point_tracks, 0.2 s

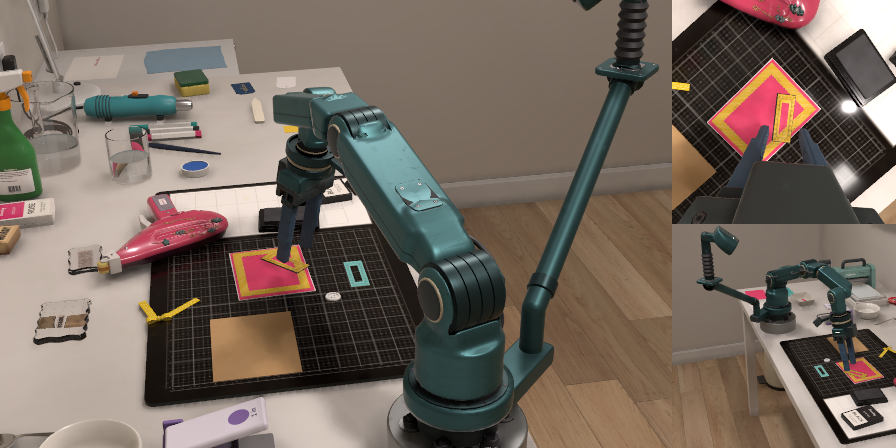R -59 33 1362, -16 81 57, 61 -37 70, 40. Camera 1442, -3 -89 -45
0: (305.8, 176.4, 1.293)
1: (280.5, 253.6, 1.341)
2: (307.2, 237.6, 1.383)

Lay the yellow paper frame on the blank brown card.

0: (305.6, 184.5, 1.296)
1: (280.1, 260.6, 1.345)
2: (307.1, 244.3, 1.386)
